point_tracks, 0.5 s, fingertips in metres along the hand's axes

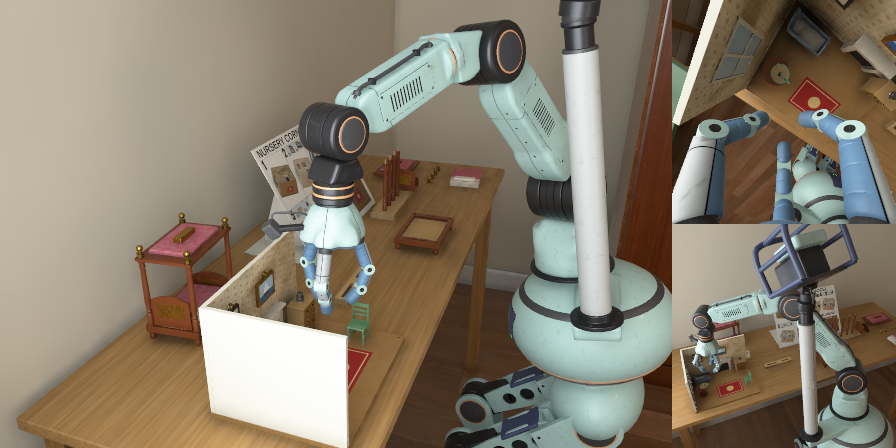R -5 109 930, -1 94 33, 27 -31 91, 40, tips 0 -28 146, 24 14 146, -24 14 147. Base. Camera 666, -2 -92 -40
0: (332.1, 220.2, 0.891)
1: (325.7, 304.2, 0.903)
2: (336.7, 287.5, 0.957)
3 thumb: (0.000, -0.028, 0.146)
4 index: (0.024, 0.014, 0.146)
5 middle: (-0.024, 0.014, 0.147)
base: (0.000, 0.000, 0.000)

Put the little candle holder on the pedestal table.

done
